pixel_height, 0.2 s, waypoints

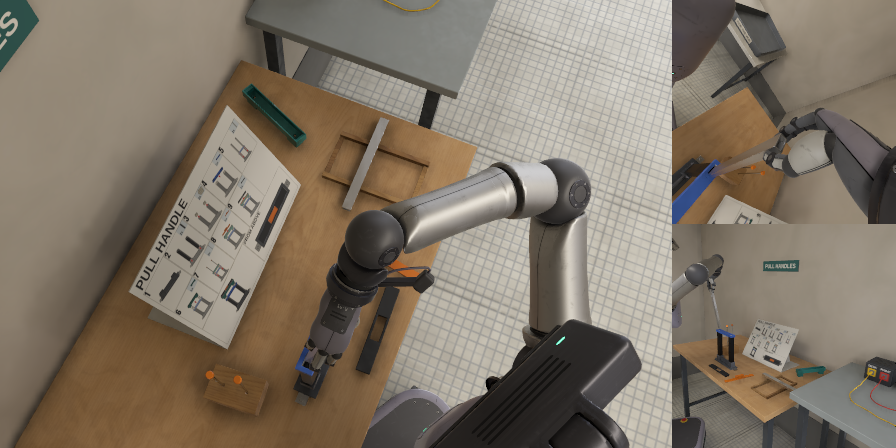R 3 868 172, -14 99 3, -39 -3 -92, 23, tips 17 24 104, 18 55 105, 5 65 106, -8 34 55. Base. Camera 1349, 1 93 37, 100 -1 0

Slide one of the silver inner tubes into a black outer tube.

R331342479500501503485t500510497i500491498m500500500r500500500 B500500500
